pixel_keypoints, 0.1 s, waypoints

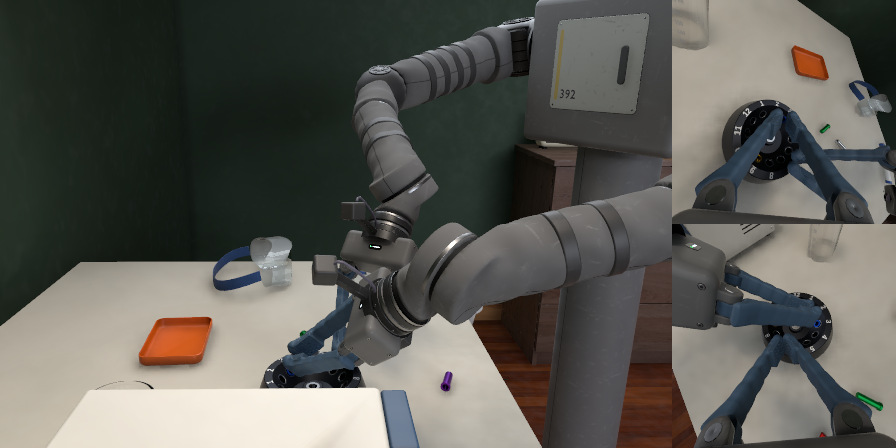R 15 163 717, -33 87 -37, -87 -14 47, 0. L -45 166 697, -65 47 59, 22 -63 74, 6. Camera 1173, 0 -96 -27

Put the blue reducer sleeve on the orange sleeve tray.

R538583507517712507503706507 L524655510463689512455720507
